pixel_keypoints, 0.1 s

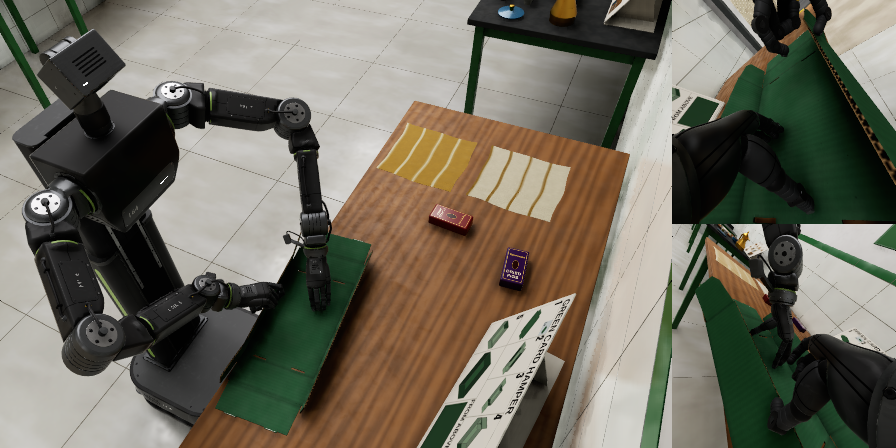R -170 205 1433, 36 54 76, 88 -47 -8, 31, tips 9 11 93, 13 72 94, 6 36 62, -8 34 56, -18 33 51. L -56 189 1517, 7 66 75, -2 -75 66, 81, tips 12 11 103, 18 -89 104, 4 -88 105, -11 -90 102, -24 -88 86. Base. Camera 2075, -7 -66 -75

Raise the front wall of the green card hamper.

R403580506416619506435604505t503498500i500499500m500500500r500500500l500500500 L474564502479579503479625504t500500500i500500500m499502502 B500500500
